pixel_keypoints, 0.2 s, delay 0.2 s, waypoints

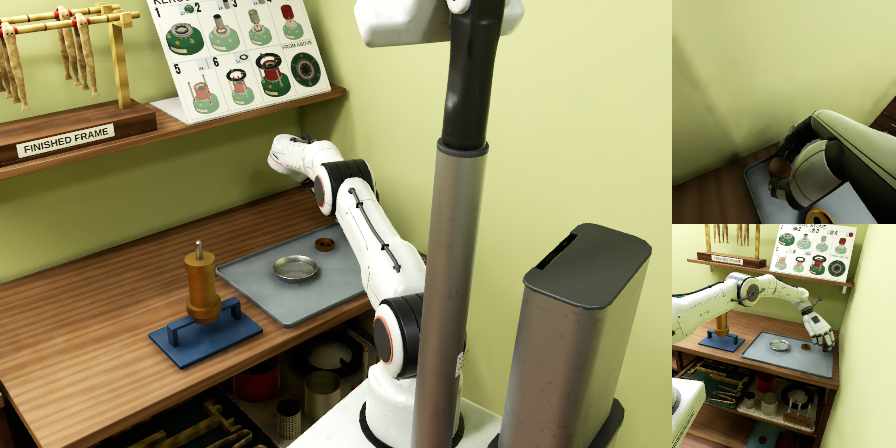R 41 -12 1882, 8 62 78, 98 8 -17, 36, tips 22 38 176, 34 95 178, 8 97 178, -14 58 84, -30 58 76. Base. Camera 923, 2 -88 -47

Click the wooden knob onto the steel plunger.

R511445499507489498522491500t501520495i498490498m500489496r499501497l500501498 B500500500
